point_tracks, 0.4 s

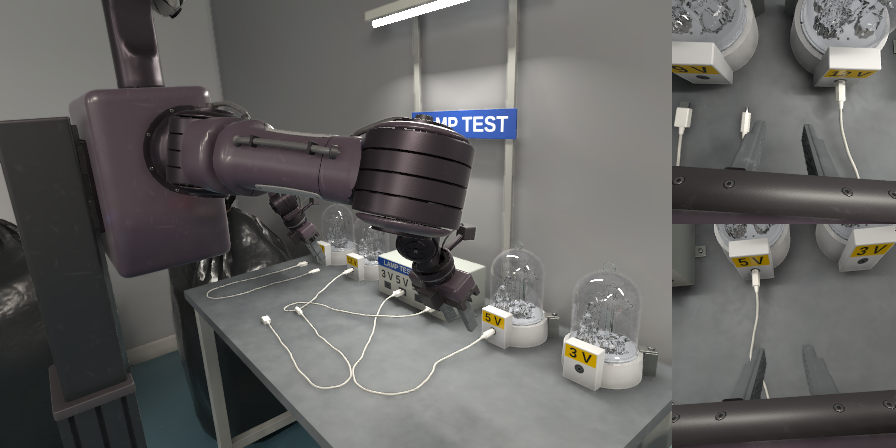R 229 175 810, 46 75 48, 57 17 -81, 37. L -57 93 1374, 46 76 45, 51 19 -84, 38. Base. Camera 1329, -7 -96 -26
0: (436.6, 272.6, 0.752)
1: (447.2, 312.7, 0.833)
2: (472.0, 323.5, 0.786)
10: (297.4, 223.4, 1.319)
11: (321.1, 255.0, 1.349)
12: (312.3, 250.5, 1.398)
base: (0.000, 0.000, 0.000)

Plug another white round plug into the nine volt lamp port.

0: (436.6, 272.6, 0.752)
1: (447.2, 312.6, 0.833)
2: (472.0, 323.4, 0.787)
10: (289.5, 225.6, 1.366)
11: (312.3, 256.4, 1.396)
12: (304.2, 251.8, 1.445)
